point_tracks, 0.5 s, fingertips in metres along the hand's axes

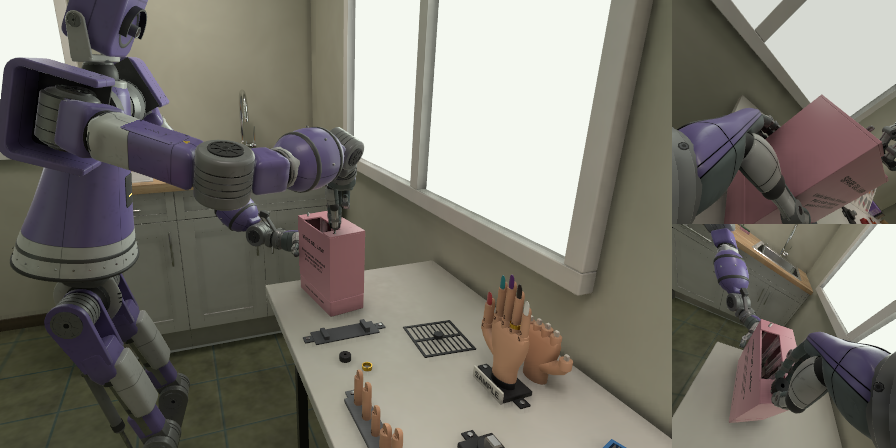R -3 -7 1098, 0 94 33, -2 -33 94, 17, tips 15 28 124, 24 60 125, 5 60 125, -10 43 56. L -51 73 1286, 47 37 -80, -88 16 -44, 96, tips 15 19 119, 21 -113 120, 4 -114 122, -13 -113 118. Base. Camera 607, 0 -94 -33
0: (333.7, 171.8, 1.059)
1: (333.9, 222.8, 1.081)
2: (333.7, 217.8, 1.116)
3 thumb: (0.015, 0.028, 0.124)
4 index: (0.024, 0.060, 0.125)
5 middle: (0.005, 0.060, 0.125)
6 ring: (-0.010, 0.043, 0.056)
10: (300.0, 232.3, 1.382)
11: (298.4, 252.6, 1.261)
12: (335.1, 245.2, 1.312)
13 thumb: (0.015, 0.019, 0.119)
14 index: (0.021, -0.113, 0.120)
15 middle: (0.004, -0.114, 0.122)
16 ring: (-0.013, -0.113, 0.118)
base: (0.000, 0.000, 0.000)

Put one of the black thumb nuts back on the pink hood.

0: (333.5, 175.4, 1.061)
1: (333.7, 225.2, 1.090)
2: (333.6, 222.1, 1.111)
3 thumb: (0.017, 0.046, 0.119)
4 index: (0.022, 0.051, 0.123)
5 middle: (0.006, 0.053, 0.122)
10: (300.0, 232.3, 1.382)
11: (298.4, 252.5, 1.260)
12: (335.2, 245.2, 1.312)
14 index: (0.021, -0.112, 0.120)
15 middle: (0.004, -0.113, 0.122)
